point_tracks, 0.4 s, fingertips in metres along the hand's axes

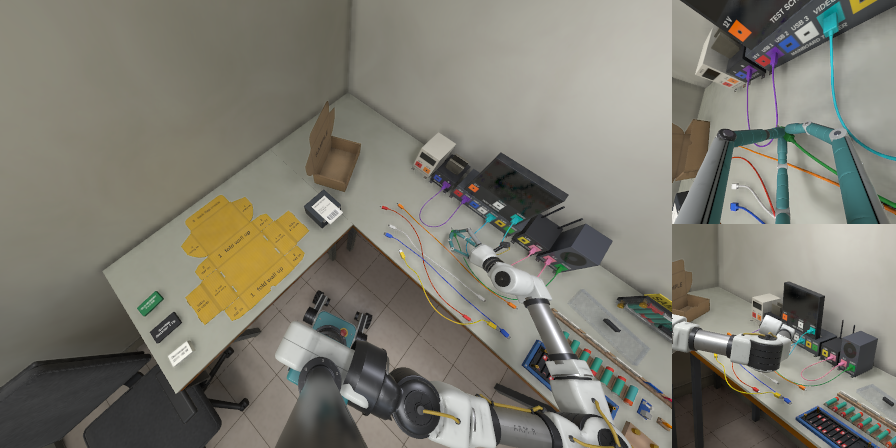R 495 38 932, -12 -46 88, 10 87 47, 4, tips 0 -5 197, 10 3 198, -10 3 198. Base. Camera 931, -1 -37 -93
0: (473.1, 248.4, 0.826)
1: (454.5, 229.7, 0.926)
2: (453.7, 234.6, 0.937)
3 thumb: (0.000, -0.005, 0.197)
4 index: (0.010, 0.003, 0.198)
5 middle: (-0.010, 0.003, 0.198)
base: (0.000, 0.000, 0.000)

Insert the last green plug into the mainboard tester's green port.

0: (485.5, 247.2, 0.779)
1: (466.0, 228.8, 0.883)
2: (464.9, 233.3, 0.891)
3 thumb: (0.000, -0.001, 0.195)
4 index: (-0.005, -0.001, 0.193)
5 middle: (0.004, -0.002, 0.193)
